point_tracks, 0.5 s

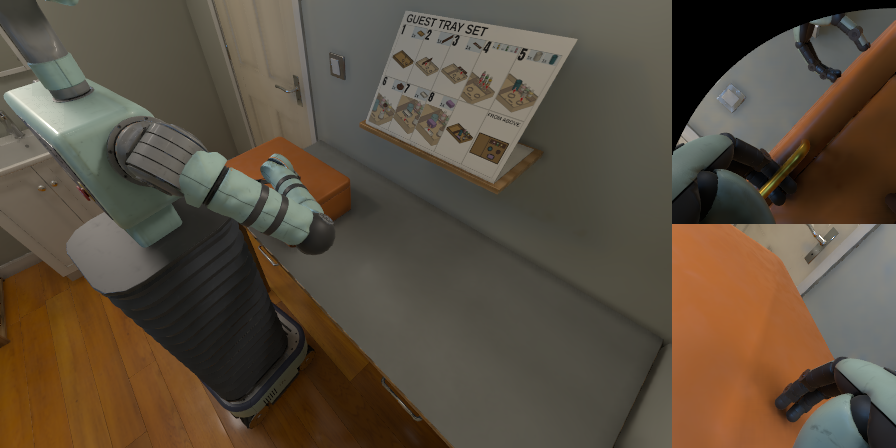R -146 -106 1060, 8 67 74, 18 -74 65, 50, tips 13 8 104, 18 71 106, 3 70 106. L -337 -81 1123, 49 26 83, -56 83 7, 31, tips 13 -18 104, 18 -61 105, 3 -62 106. Base. Camera 836, -7 -69 -72
0: (285.6, 163.9, 0.971)
1: (289.5, 199.2, 1.038)
2: (295.1, 185.4, 1.083)
3: (0.013, 0.008, 0.104)
4: (0.018, 0.071, 0.106)
5: (0.003, 0.070, 0.106)
10: (215.3, 189.0, 1.023)
11: (238.4, 206.5, 1.124)
12: (245.9, 194.8, 1.121)
13: (0.013, -0.018, 0.104)
14: (0.018, -0.061, 0.105)
15: (0.003, -0.062, 0.106)
base: (0.000, 0.000, 0.000)

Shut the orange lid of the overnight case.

0: (285.7, 164.4, 0.973)
1: (289.7, 199.6, 1.039)
2: (295.2, 185.8, 1.084)
5: (0.003, 0.071, 0.106)
10: (215.2, 187.3, 1.018)
11: (238.0, 205.0, 1.120)
12: (245.8, 193.0, 1.117)
14: (0.018, -0.060, 0.105)
15: (0.003, -0.066, 0.106)
